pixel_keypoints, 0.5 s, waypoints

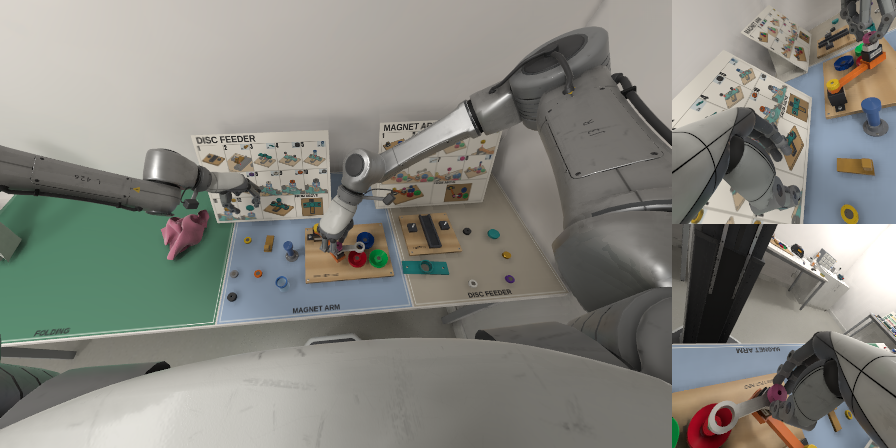R 4 57 637, -1 54 84, -65 64 -42, 18, tips 16 32 134, 27 67 136, 7 65 135, -11 47 60. L -282 -55 702, 0 54 84, -81 49 -31, 41, tips 14 -22 134, 25 -79 136, 7 -80 135, -11 -43 71. Base. Head -5 57. Camera 693, 0 -54 -84

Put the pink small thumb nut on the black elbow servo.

R501495508502525502498533512t498512497i498492498m500496499r500500500 L394432500401478502418467498t500500500i500500500r500500500 B500500500
